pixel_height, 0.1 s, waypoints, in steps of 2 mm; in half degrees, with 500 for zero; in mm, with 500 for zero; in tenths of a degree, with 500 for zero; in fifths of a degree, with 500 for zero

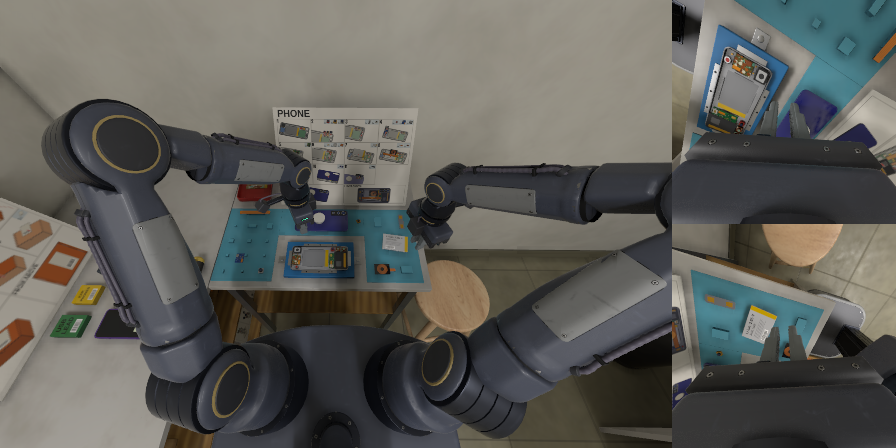R 217 588 338, 0 100 0, 35 0 -94, 13. L -99 616 405, 0 100 -3, -40 2 92, 16. Base. Head 0 56. Camera 1445, 0 83 56, 100 0 0

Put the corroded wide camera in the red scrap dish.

R416241428500500500500 L331237413499535499500 B501500500
